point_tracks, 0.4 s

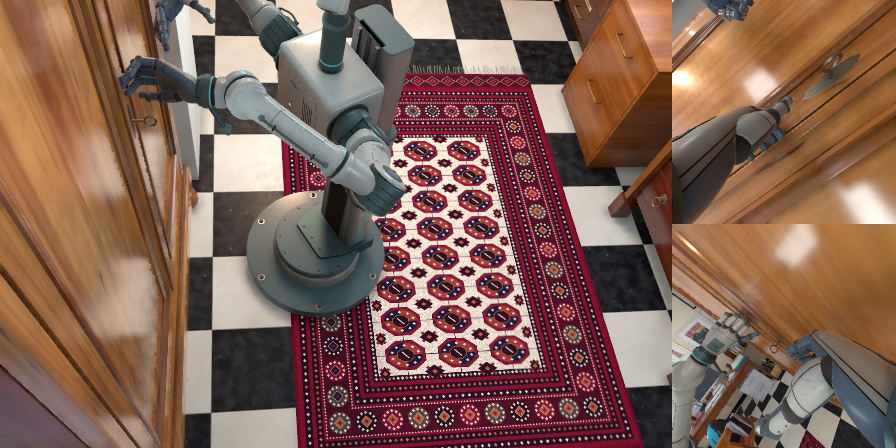R -333 -435 1439, 54 81 -22, -84 49 -22, 93, tips 15 -10 122, 21 103 119, 4 105 123, -13 105 119, -28 101 98. L -395 -234 1229, -85 43 -30, 53 74 -41, 0, tips 64 -96 80, 23 -75 108, 5 -83 115, -13 -78 109, -31 -66 94. Camera 2255, 10 -51 -86
0: (160.5, -10.9, 1.466)
1: (208.4, 17.8, 1.451)
2: (163.2, 39.5, 1.427)
3: (0.015, -0.010, 0.122)
4: (0.021, 0.103, 0.119)
5: (0.004, 0.105, 0.123)
6: (-0.013, 0.105, 0.119)
7: (-0.028, 0.101, 0.098)
10: (185.8, 77.4, 1.265)
11: (130.1, 104.0, 1.225)
12: (126.0, 97.1, 1.233)
13: (0.064, -0.096, 0.080)
14: (0.023, -0.075, 0.108)
15: (0.005, -0.083, 0.115)
16: (-0.013, -0.078, 0.109)
17: (-0.031, -0.066, 0.094)

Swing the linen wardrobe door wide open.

0: (159.3, -10.6, 1.466)
1: (207.2, 18.0, 1.452)
2: (162.0, 39.8, 1.427)
10: (186.8, 82.8, 1.258)
11: (131.9, 111.6, 1.219)
12: (127.5, 104.5, 1.226)
14: (0.023, -0.075, 0.107)
15: (0.005, -0.070, 0.112)
16: (-0.013, -0.062, 0.106)
17: (-0.031, -0.065, 0.094)
